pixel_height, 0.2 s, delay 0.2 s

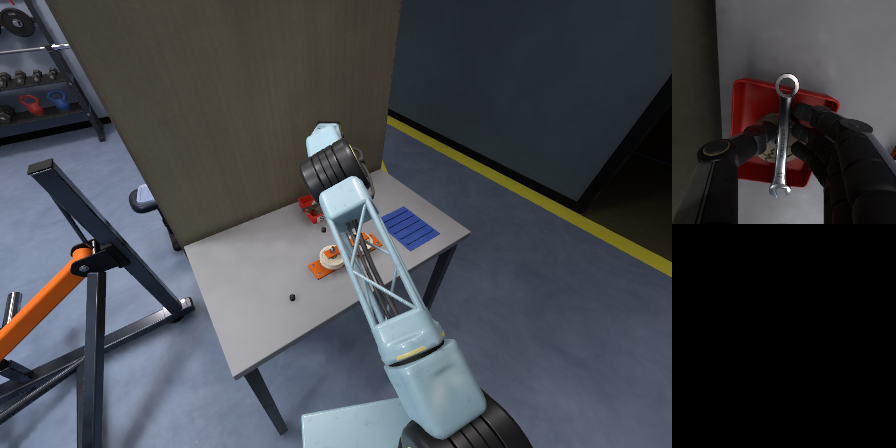R -24 732 939, 1 100 0, 64 0 -77, 19, tips 0 -23 176, 30 20 178, 0 20 178, -30 22 178. Camera 788, 0 69 73, 100 0 0

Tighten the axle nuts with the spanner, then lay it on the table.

R329195056500500500481t500501500i500498499m500497500r500494500
